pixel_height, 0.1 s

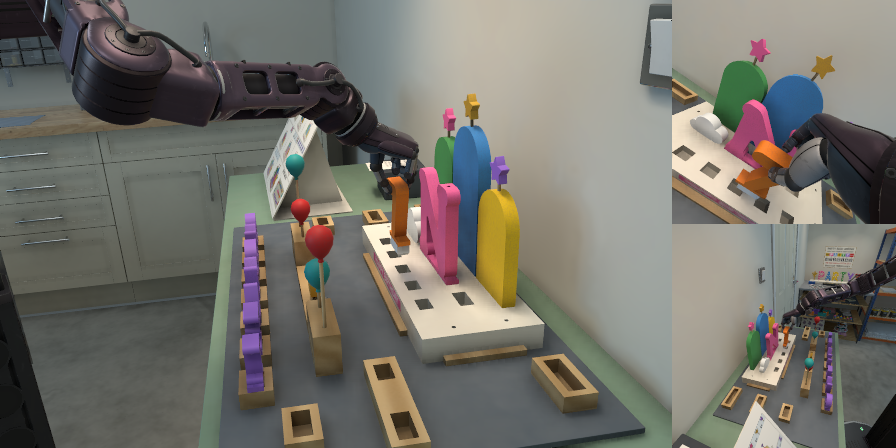R 81 263 844, 10 98 19, 98 -13 14, 8, tips 13 24 104, 13 52 105, 5 38 52, -9 36 47, -18 35 43. Base. Camera 463, -2 36 93, 100 6 0

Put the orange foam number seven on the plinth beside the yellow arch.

R414195199500500501492t501511497i501489496m500500500r500500500l501499501
